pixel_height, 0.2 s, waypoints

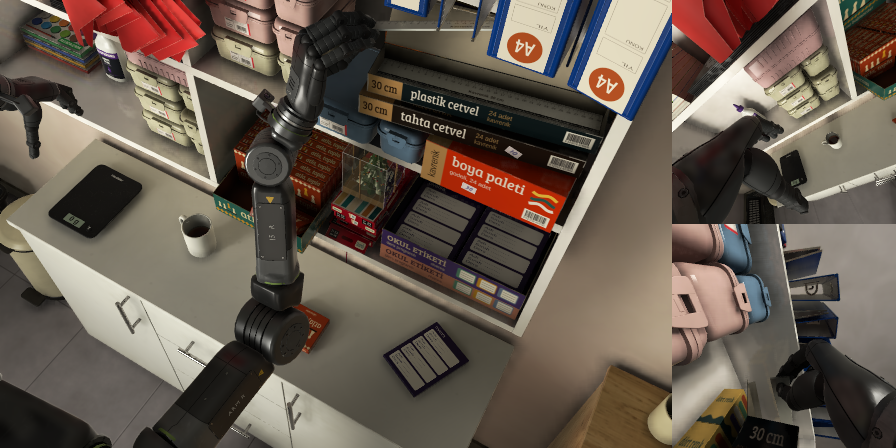R 40 556 727, 88 -30 38, -33 -94 2, 0, tips 13 42 122, 20 53 124, 4 57 125, -12 51 121, -28 54 109. L -504 863 836, 0 100 0, -42 0 -91, 96, tips 15 12 123, 21 -106 124, 4 -106 125, -13 -107 122, -28 -104 102. Camera 1470, 0 81 59, 100 0 0

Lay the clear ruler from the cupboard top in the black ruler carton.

R364028913500500502500t507513495i500489495m500494497r500503501l500500500 L054129608500500500500
